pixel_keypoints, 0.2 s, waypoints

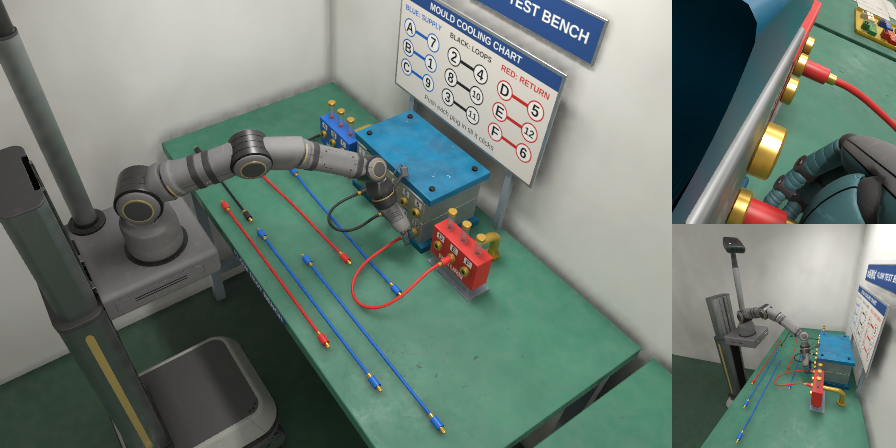R 182 25 1544, 25 43 87, 37 79 -50, 10, tips 9 30 103, 19 53 105, 3 53 105. Base. Camera 1190, 0 -69 -72

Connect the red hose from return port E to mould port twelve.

R560483499566510497569518500t506522490i499487496m501486494 B500500501
